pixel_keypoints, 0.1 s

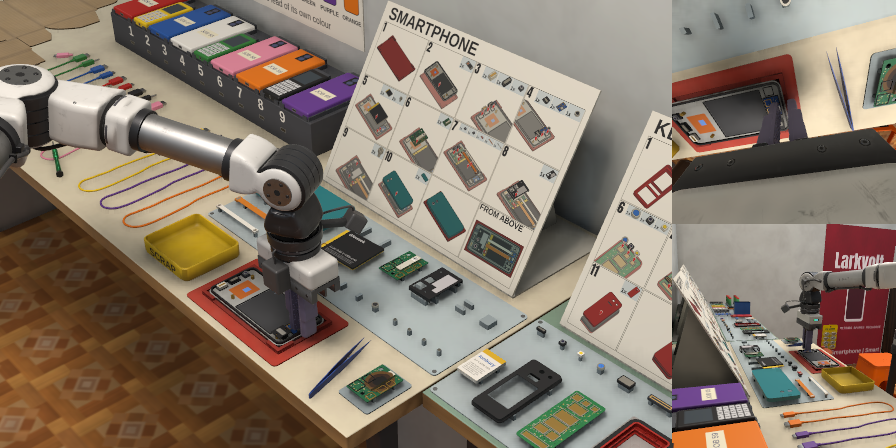R -43 130 1471, 5 83 56, 64 40 -65, 12. Camera 949, -5 -83 -56

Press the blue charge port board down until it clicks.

R460540503459643503474660503
